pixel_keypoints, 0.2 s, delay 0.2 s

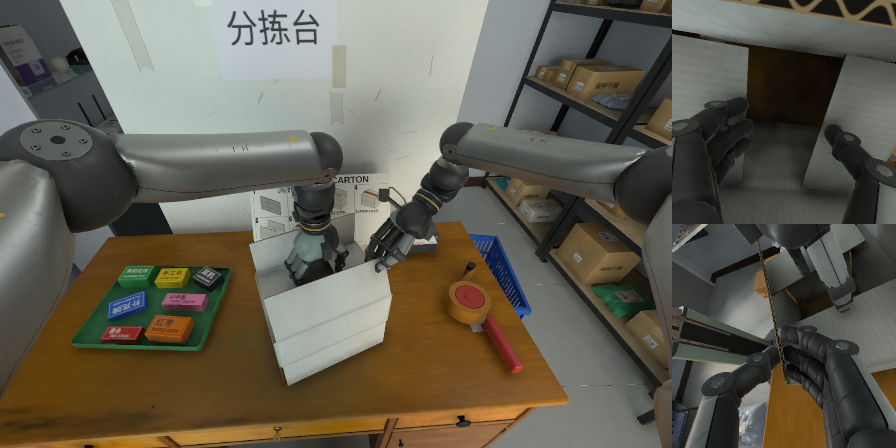R 90 82 611, -61 79 3, -23 -21 95, 0, tips 0 -11 144, 23 4 145, 0 5 146, -23 6 147. L -38 115 658, 0 76 65, 88 -31 35, 71, tips 0 50 145, 23 -43 146, 0 -39 147, -23 -42 147. Base. Head -11 40. Camera 718, 0 -76 -65

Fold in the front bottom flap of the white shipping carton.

R565491566536559546534557556t500511496i500498499m500494498r500493497 L476473419492533424465549435t500486500i500519500m500517500r500519500 B500500500
